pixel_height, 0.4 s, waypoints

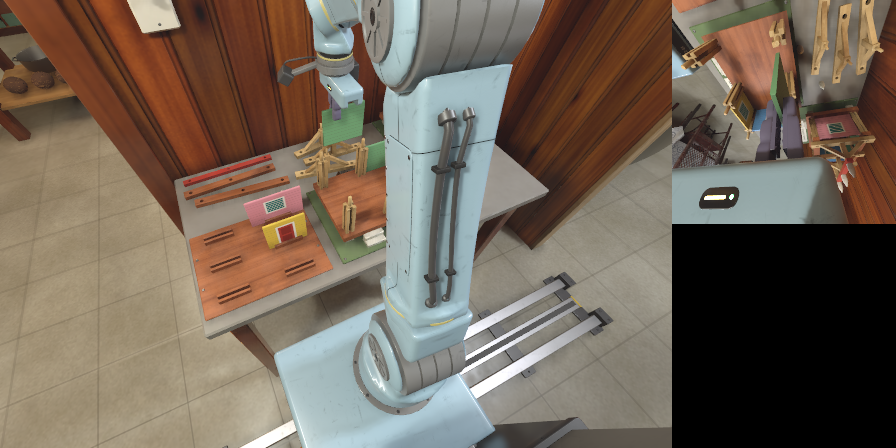R -2 366 547, 0 100 0, -41 0 91, 4. Base. Camera 611, 0 81 58, 100 0 0

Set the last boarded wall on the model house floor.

R334124211500500500496 B500500500
